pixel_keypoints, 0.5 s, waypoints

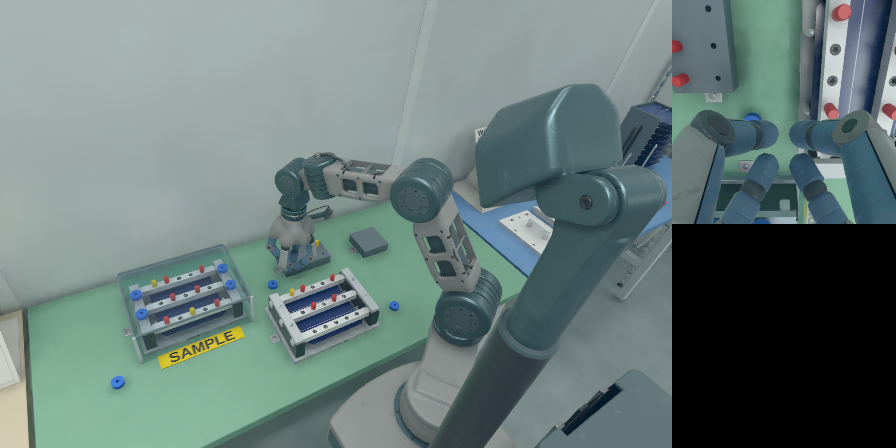R -117 99 1101, -11 77 63, -26 59 -76, 21, tips 0 -20 158, 19 0 158, 0 20 158, -20 0 157. Base. Camera 921, 10 -76 -64

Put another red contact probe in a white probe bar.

R450479605452520600445535598t500500499i500500500m500500500r500500500 B500500500
